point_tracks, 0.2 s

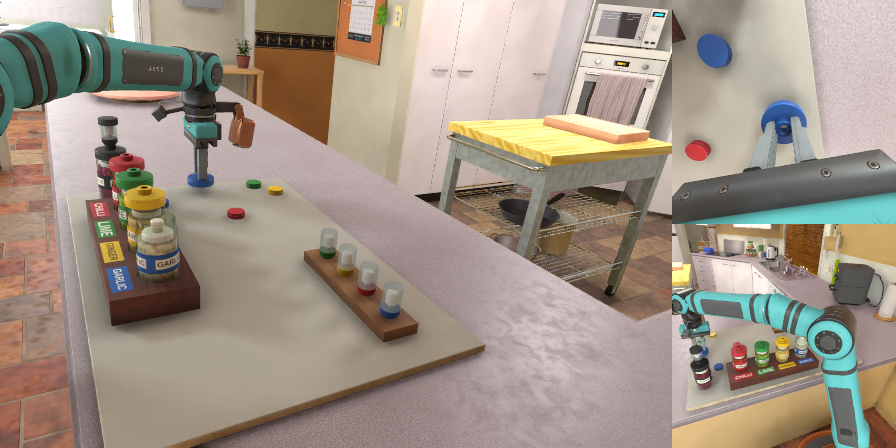R -312 -120 1139, -9 91 40, -48 -39 78, 20. Camera 432, 9 -91 -40
0: (198.8, 119.1, 1.091)
1: (202.1, 173.5, 1.123)
2: (197.5, 168.3, 1.154)

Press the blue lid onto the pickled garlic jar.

0: (196.8, 93.7, 1.049)
1: (199.1, 149.8, 1.089)
2: (196.7, 147.4, 1.105)
